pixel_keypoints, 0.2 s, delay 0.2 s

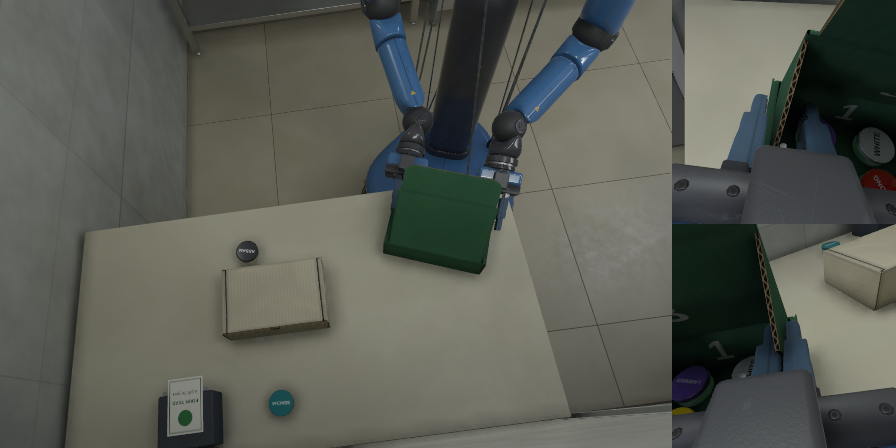R 145 -42 1152, -25 94 -22, -96 -22 17, 6. L 349 -1 1110, -20 98 2, -97 -20 14, 30. Base. Camera 1159, -7 -39 -92

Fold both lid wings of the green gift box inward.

R571403500563474501556471500 L676386494651461507688467495 B500500500
